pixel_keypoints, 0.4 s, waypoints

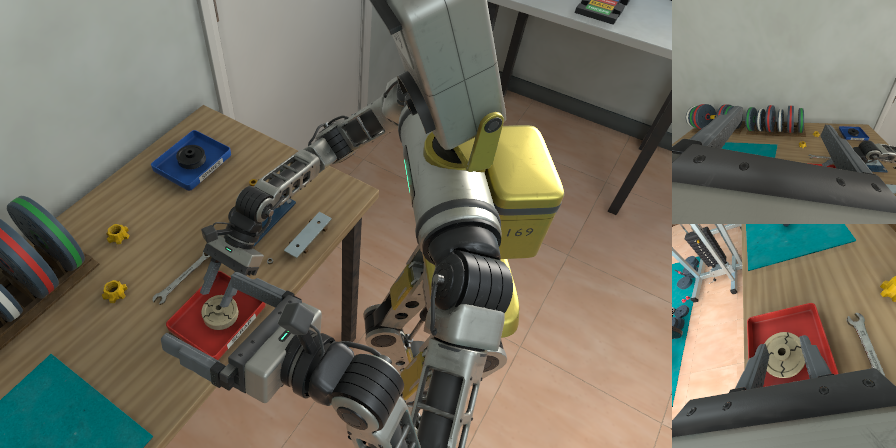R -250 148 1164, -41 90 16, -82 -44 36, 44. L -148 103 652, -87 -34 37, 50 -49 71, 110. Base. Camera 1069, 0 -63 -77

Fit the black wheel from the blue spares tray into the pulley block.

R394449541376531543360507547 L459694500 B500500500
